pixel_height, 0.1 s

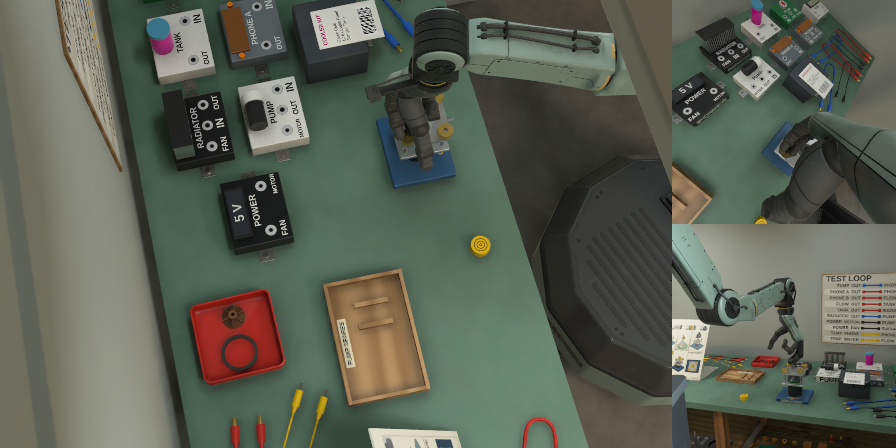R 132 1417 664, 16 84 -51, -25 54 80, 77, tips 19 7 149, 30 102 150, 9 105 149, -14 48 80. Base. Camera 1591, 1 94 35, 100 -1 0

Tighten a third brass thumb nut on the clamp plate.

R407145169499538500503t500500500i501505500m500502500r500500500 B500500500
